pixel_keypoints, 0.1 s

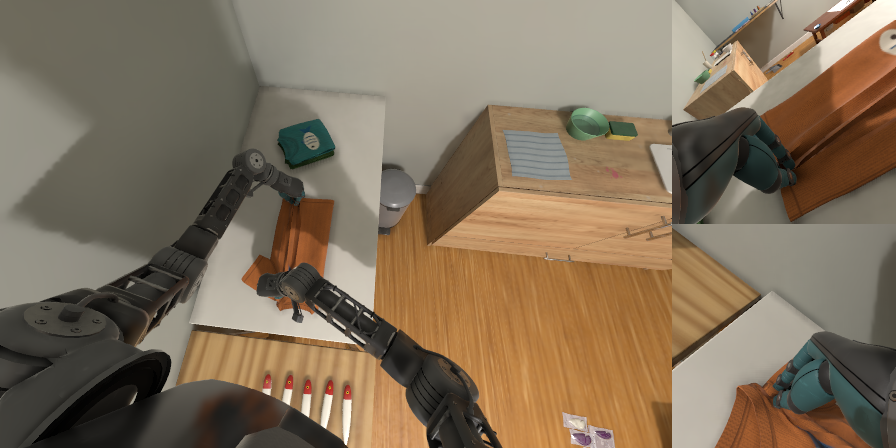R -186 214 794, 1 36 93, -99 -9 5, 0, tips 14 39 125, 22 51 126, 3 51 125, -13 47 121. L -147 -81 907, 0 36 93, -99 -10 4, 0, tips 15 -36 125, 21 -51 126, 2 -47 124, -12 -47 122. Base. Camera 834, 0 -36 -93

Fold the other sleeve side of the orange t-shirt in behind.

R431595503444602502438601502t505537482i496479489m501491495r500500500 L452440503455465502461466502t504465482i498519491m502508495r500499500 B500500500
